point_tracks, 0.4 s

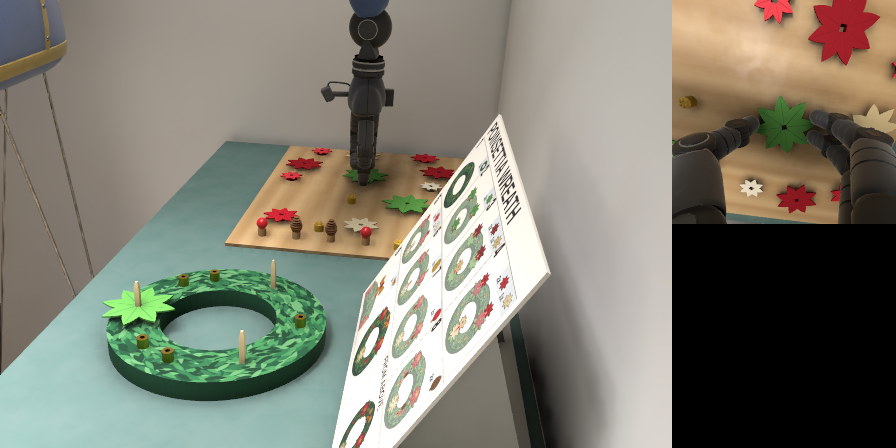R 53 -111 1389, -4 92 39, 2 -39 92, 65, tips 0 -44 177, 15 43 178, -15 43 178. Base. Camera 476, 3 -92 -40
0: (365.4, 104.7, 1.341)
1: (362.5, 172.7, 1.350)
2: (361.7, 158.7, 1.428)
3: (0.000, -0.044, 0.177)
4: (0.015, 0.043, 0.178)
5: (-0.015, 0.043, 0.178)
base: (0.000, 0.000, 0.000)

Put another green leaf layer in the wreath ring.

0: (365.5, 104.7, 1.341)
1: (362.6, 170.8, 1.360)
2: (362.0, 160.6, 1.417)
3: (0.000, -0.032, 0.177)
4: (0.015, 0.031, 0.178)
5: (-0.015, 0.031, 0.178)
